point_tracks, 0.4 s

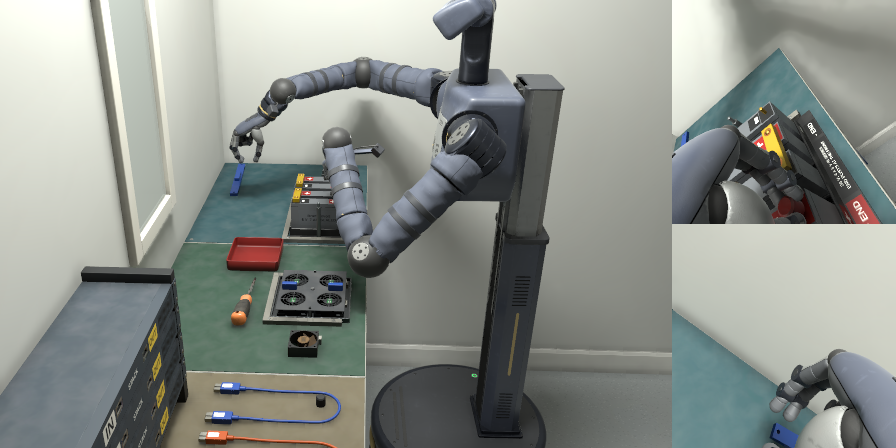R -255 -193 2006, -1 90 44, -100 -2 2, 26, tips 15 27 124, 24 67 126, 7 67 125, -10 40 66, -21 39 59. L 18 -79 1855, -2 87 49, -4 49 -87, 9, tips 15 -32 125, 23 -54 125, 6 -58 125, -10 -43 56, -22 -42 51. Base. Camera 874, 0 -90 -45
0: (245.4, 117.0, 1.953)
1: (255.3, 156.9, 2.006)
2: (239.6, 156.6, 2.007)
3: (0.015, 0.027, 0.124)
4: (0.024, 0.067, 0.126)
5: (0.007, 0.067, 0.125)
6: (-0.010, 0.040, 0.066)
7: (-0.021, 0.039, 0.059)
10: (342.8, 152.5, 1.797)
11: (341.5, 196.1, 1.843)
12: (341.8, 191.2, 1.868)
13: (0.015, -0.032, 0.125)
14: (0.023, -0.054, 0.125)
15: (0.006, -0.058, 0.125)
16: (-0.010, -0.043, 0.056)
17: (-0.022, -0.042, 0.051)
base: (0.000, 0.000, 0.000)

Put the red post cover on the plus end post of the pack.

0: (245.4, 117.1, 1.953)
1: (255.4, 156.9, 2.006)
2: (239.6, 156.6, 2.007)
3: (0.015, 0.026, 0.124)
5: (0.007, 0.068, 0.125)
7: (-0.021, 0.040, 0.059)
10: (342.7, 154.1, 1.799)
11: (341.4, 197.5, 1.845)
12: (341.8, 192.8, 1.870)
13: (0.015, -0.031, 0.124)
14: (0.023, -0.055, 0.125)
15: (0.006, -0.059, 0.125)
16: (-0.010, -0.042, 0.056)
